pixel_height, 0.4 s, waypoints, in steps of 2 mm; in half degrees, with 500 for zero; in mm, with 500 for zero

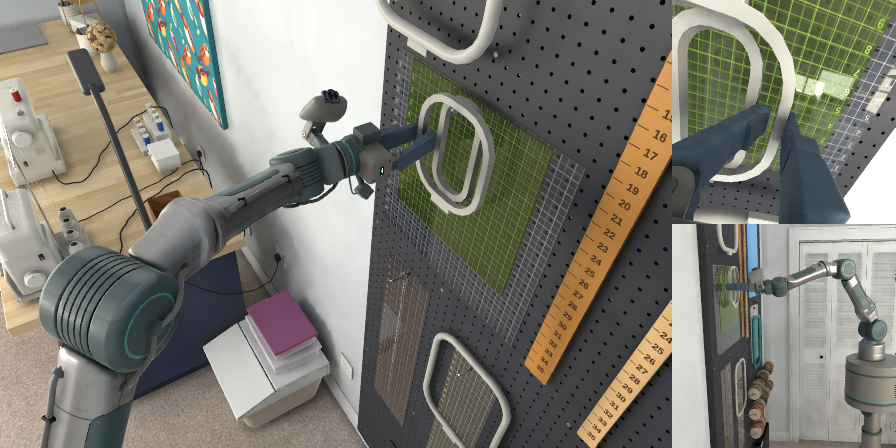R 154 523 788, 86 0 51, -51 0 86, 19. Camera 2148, 0 69 72, 100 -1 0

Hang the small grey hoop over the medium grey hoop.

R420131812500500500481
